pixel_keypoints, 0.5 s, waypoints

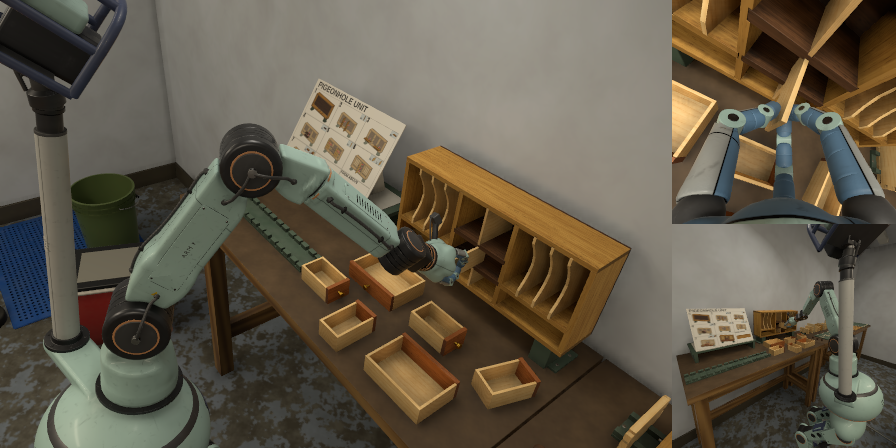R 280 96 1230, 61 17 77, 64 47 -61, 2, tips 0 -12 147, 5 4 146, -7 4 145. Base. Camera 943, 6 -82 -57

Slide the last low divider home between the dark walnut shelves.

R609540522630547519635552522t500516491i492492494m508492495
